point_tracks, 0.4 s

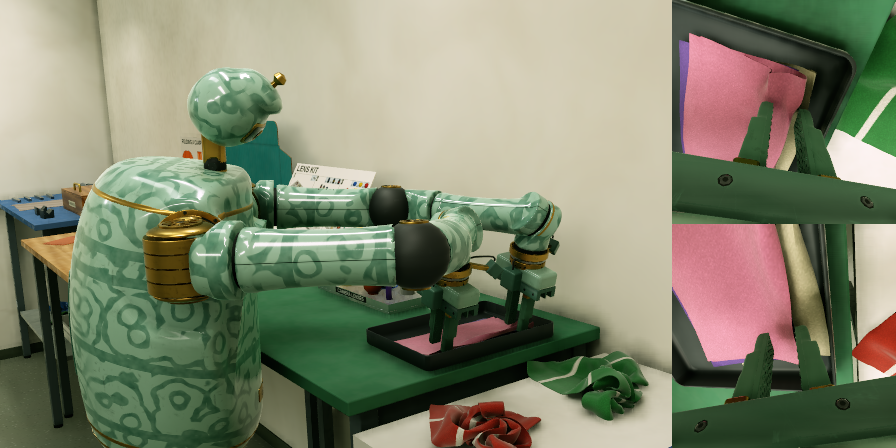R 185 205 1372, -7 92 38, 52 36 -77, 22. L 338 182 1457, -7 93 37, 53 35 -77, 22. Base. Camera 1336, -5 -98 -17
0: (448.5, 278.3, 1.327)
1: (432.8, 333.8, 1.389)
2: (447.7, 344.9, 1.356)
10: (525.9, 262.0, 1.412)
11: (523.6, 325.2, 1.441)
12: (507.8, 315.3, 1.473)
base: (0.000, 0.000, 0.000)

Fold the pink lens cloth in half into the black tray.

0: (449.7, 277.7, 1.323)
1: (433.9, 333.4, 1.385)
2: (448.9, 344.6, 1.353)
10: (527.1, 261.2, 1.409)
11: (525.0, 324.4, 1.438)
12: (509.1, 314.6, 1.470)
